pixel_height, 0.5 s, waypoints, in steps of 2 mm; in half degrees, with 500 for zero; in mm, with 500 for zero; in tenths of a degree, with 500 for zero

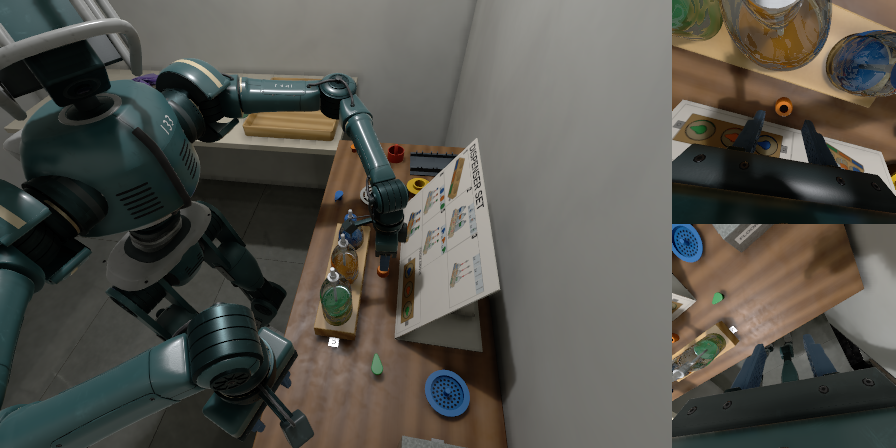R -120 519 124, 0 100 1, -50 1 -87, 52. L 82 698 492, 0 100 1, 10 -1 99, 52. Base. Camera 1624, -4 76 65, 100 5 0

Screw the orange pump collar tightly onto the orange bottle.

R270400552 L383257459500492500500 B500500500
